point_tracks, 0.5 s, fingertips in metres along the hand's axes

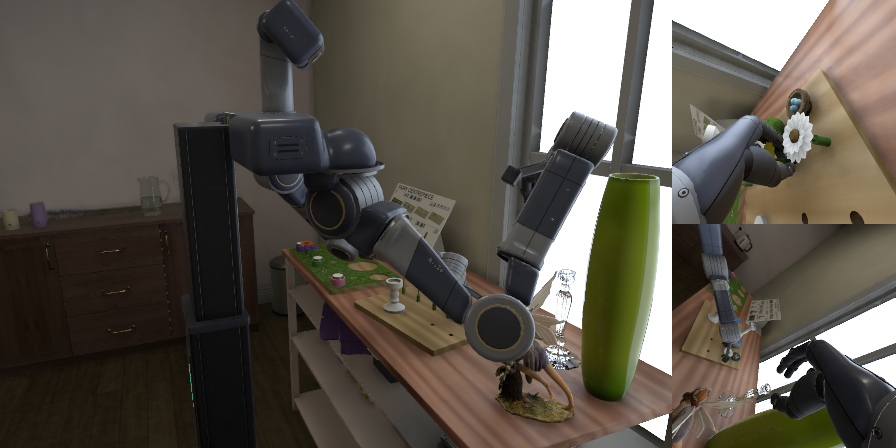R 392 -23 919, 30 76 57, -16 -55 82, 30, tips 14 24 125, 24 69 125, 7 69 125, -10 40 66, -22 39 60. L 333 254 1390, -22 79 57, -72 27 -64, 6, tips 15 -35 125, 25 -55 127, 6 -56 126, -10 -40 66, -21 -39 59. Base. Camera 638, -2 -97 -25
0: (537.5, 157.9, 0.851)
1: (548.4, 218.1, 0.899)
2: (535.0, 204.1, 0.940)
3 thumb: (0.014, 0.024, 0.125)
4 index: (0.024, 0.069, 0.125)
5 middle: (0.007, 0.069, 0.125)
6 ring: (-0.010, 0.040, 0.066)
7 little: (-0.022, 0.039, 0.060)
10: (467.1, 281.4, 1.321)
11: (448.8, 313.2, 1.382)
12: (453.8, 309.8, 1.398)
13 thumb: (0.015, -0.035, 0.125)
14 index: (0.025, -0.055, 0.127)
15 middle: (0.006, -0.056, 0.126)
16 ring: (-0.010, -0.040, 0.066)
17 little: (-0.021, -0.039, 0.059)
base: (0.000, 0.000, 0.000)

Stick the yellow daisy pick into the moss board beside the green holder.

0: (537.4, 157.9, 0.851)
1: (548.4, 218.1, 0.899)
2: (535.0, 204.1, 0.940)
3 thumb: (0.015, 0.025, 0.125)
4 index: (0.024, 0.068, 0.125)
5 middle: (0.006, 0.069, 0.125)
6 ring: (-0.010, 0.041, 0.065)
7 little: (-0.021, 0.039, 0.060)
10: (467.0, 281.5, 1.321)
11: (449.3, 312.9, 1.384)
12: (453.2, 310.2, 1.396)
13 thumb: (0.017, -0.051, 0.119)
14 index: (0.023, -0.048, 0.123)
15 middle: (0.006, -0.049, 0.122)
16 ring: (-0.010, -0.040, 0.062)
17 little: (-0.020, -0.039, 0.056)
